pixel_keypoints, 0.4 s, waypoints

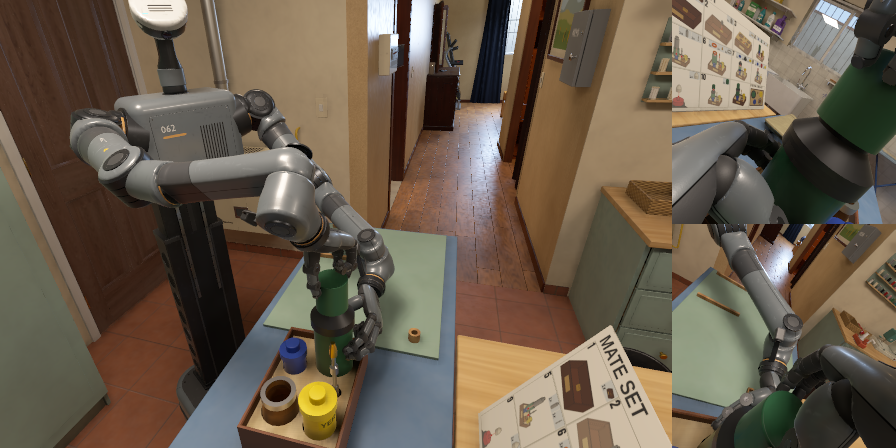R -12 103 675, 5 89 46, 60 -39 70, 59, tips 17 9 124, 27 82 125, 6 87 125, -13 40 66. L 4 232 746, -77 57 -28, -54 -37 76, 71, tips 17 -5 124, 28 -93 124, 6 -92 124, -14 -43 56. Base. Camera 663, -4 -89 -46

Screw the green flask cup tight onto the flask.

R489498499482596510502572489t500518498i499489498m500489498r500500495 L543613499490652492510686508t500482499i499510501m500508500r500500500
